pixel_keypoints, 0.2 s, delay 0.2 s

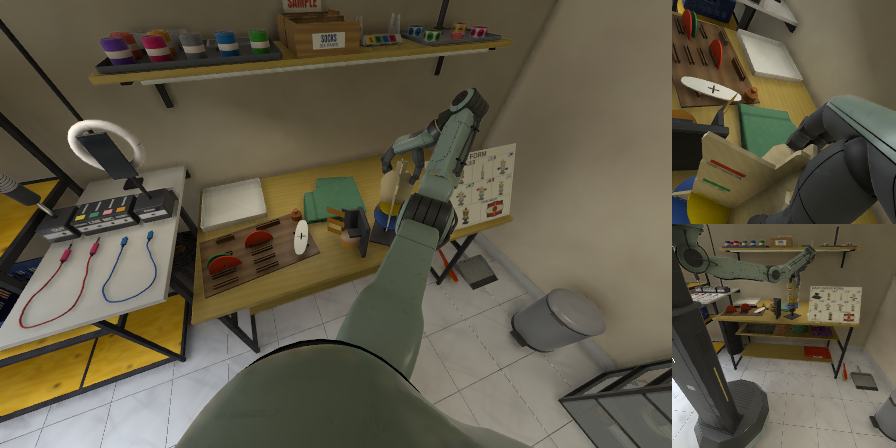R 218 -166 763, 0 68 74, -90 -32 29, 68, tips 27 13 149, 25 100 149, 5 100 150, -16 100 146. Base. Head -11 48. Camera 1543, 0 -67 -74

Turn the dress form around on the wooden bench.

R571376499573431501551422498t492501500i502499500m500499500r500500500 B500500500
